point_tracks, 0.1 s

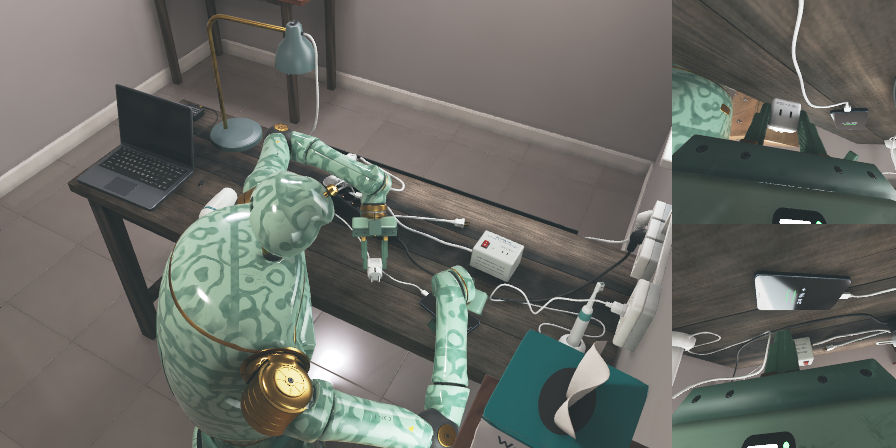R 305 180 1420, 32 24 92, -86 -34 39, 0. L 99 103 1539, 2 100 5, 100 -2 -1, 36. Base. Camera 2029, -2 -72 -70
0: (457.7, 292.6, 1.310)
1: (468.4, 301.2, 1.416)
2: (460.4, 297.9, 1.424)
10: (372.9, 216.5, 1.534)
11: (384.7, 263.2, 1.539)
12: (362.5, 263.6, 1.539)
base: (0.000, 0.000, 0.000)

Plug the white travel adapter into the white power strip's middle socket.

0: (457.8, 292.8, 1.310)
1: (468.4, 301.4, 1.416)
2: (460.5, 298.1, 1.424)
10: (383.4, 196.5, 1.502)
11: (384.2, 243.0, 1.530)
12: (376.4, 242.4, 1.532)
